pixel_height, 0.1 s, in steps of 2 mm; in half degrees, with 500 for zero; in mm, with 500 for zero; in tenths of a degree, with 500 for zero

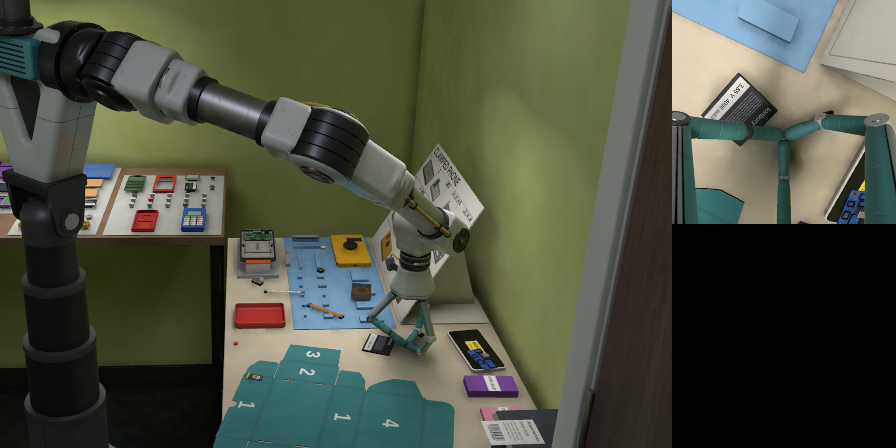R 180 897 1437, 0 100 1, 100 0 -1, 4, tips 0 -7 166, 7 4 167, -8 5 167. Base. Camera 1677, 2 39 92, 100 -4 0

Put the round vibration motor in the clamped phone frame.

R405355389500500500496t500500500i497499499m503498498 B500500500
